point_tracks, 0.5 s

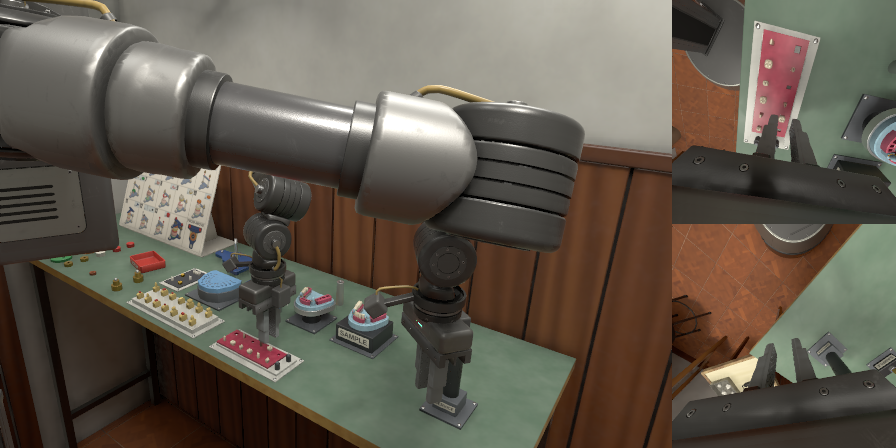R 131 230 701, -3 94 34, -31 -33 89, 23. L -133 217 984, -3 94 34, 61 -25 75, 18. Base. Camera 587, 2 -94 -34
0: (435.8, 311.0, 0.660)
1: (435.0, 395.2, 0.682)
2: (420.7, 376.3, 0.720)
10: (266.9, 277.8, 0.943)
11: (274.5, 328.4, 0.998)
12: (261.0, 336.3, 0.970)
base: (0.000, 0.000, 0.000)

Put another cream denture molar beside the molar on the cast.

0: (435.6, 310.5, 0.660)
1: (434.8, 394.6, 0.683)
2: (420.5, 375.8, 0.720)
10: (266.1, 288.5, 0.949)
11: (273.8, 338.1, 1.004)
12: (260.7, 346.4, 0.975)
base: (0.000, 0.000, -0.001)
